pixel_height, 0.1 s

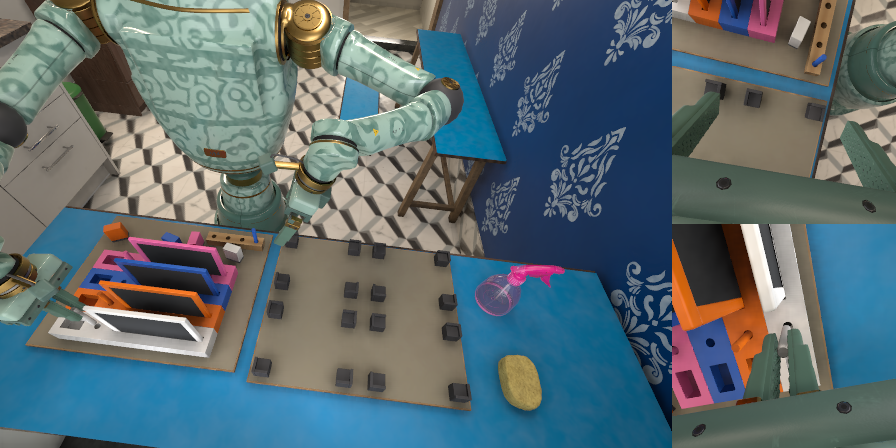R -461 601 229, 21 98 -2, -10 0 -99, 9. L -68 492 398, -41 91 4, 9 0 100, 110. Base. Camera 724, 5 79 61, 100 -7 0

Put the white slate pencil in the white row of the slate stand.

R075311122500500500499 L286215231 B500500500
